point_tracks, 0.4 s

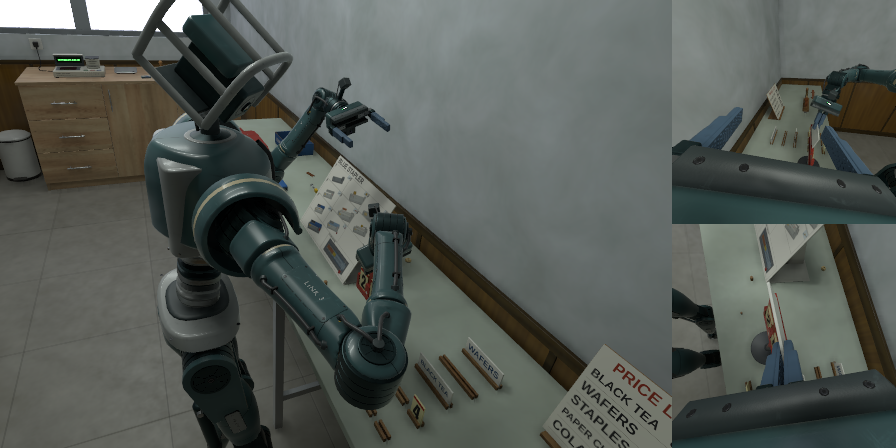R 103 100 987, 2 43 90, 89 -41 17, 3. L 83 -235 1117, 55 60 -58, -83 42 -36, 110. Base. Camera 1658, 7 -86 -50
0: (383.9, 246.6, 0.879)
1: (375.2, 268.3, 0.985)
2: (384.0, 264.0, 0.989)
10: (341.2, 112.9, 1.187)
11: (346.4, 142.1, 1.094)
12: (386.5, 124.9, 1.140)
base: (0.000, 0.000, 0.000)

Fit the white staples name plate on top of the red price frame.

0: (395.7, 244.2, 0.883)
1: (378.9, 268.2, 0.984)
2: (386.6, 265.5, 0.990)
10: (341.2, 112.9, 1.187)
11: (346.4, 142.1, 1.093)
12: (386.5, 124.9, 1.140)
